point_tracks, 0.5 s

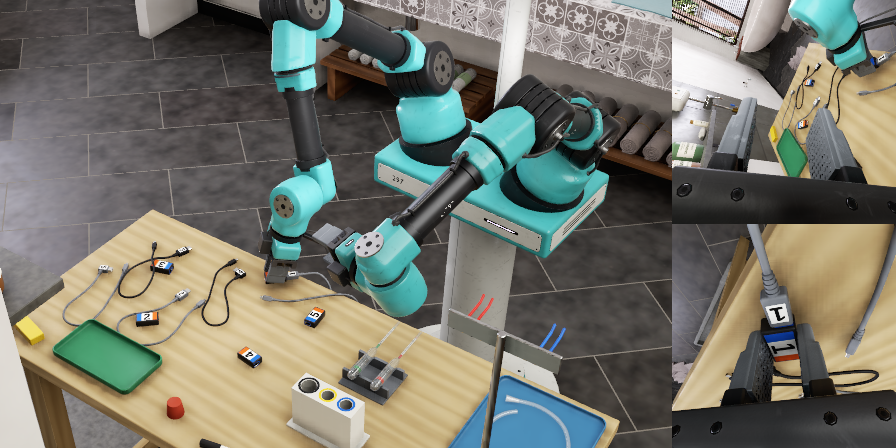R -129 101 2050, -25 79 56, 20 61 -77, 24. L -11 37 1727, -59 -34 73, 35 71 61, 45. Camera 1362, 0 -79 -61
0: (286.7, 226.1, 1.982)
1: (272.3, 264.2, 2.067)
2: (275.4, 277.8, 2.033)
10: (370.3, 269.0, 1.639)
11: (335.1, 256.4, 1.747)
12: (322.2, 230.9, 1.707)

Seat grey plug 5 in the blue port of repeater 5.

0: (286.6, 227.7, 1.985)
1: (271.7, 263.1, 2.076)
2: (276.0, 281.9, 2.029)
10: (370.3, 269.1, 1.639)
11: (335.1, 256.6, 1.746)
12: (322.2, 231.0, 1.707)
